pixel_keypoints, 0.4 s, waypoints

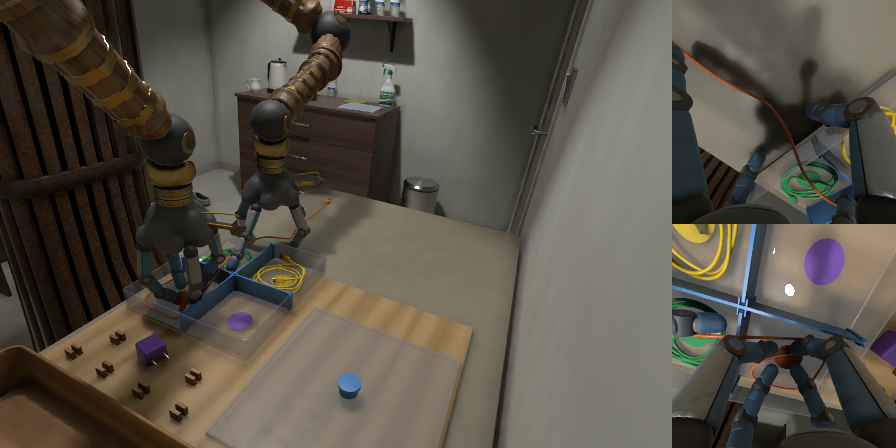R -282 120 732, -7 89 45, -80 22 -56, 32, tips 0 -25 179, 26 -1 178, 0 26 179, -26 0 179. L -151 44 915, -7 89 44, 91 24 -34, 90, tips 0 55 179, 146 0 157, 0 -55 179, -145 0 159. Base. Camera 483, 7 -89 -45

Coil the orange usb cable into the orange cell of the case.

R340514496361603469335594523t500498500i501501500m500500500r499499500 L435456499456537498414518500t500500500i500500500m500500500r497500497 B500500500
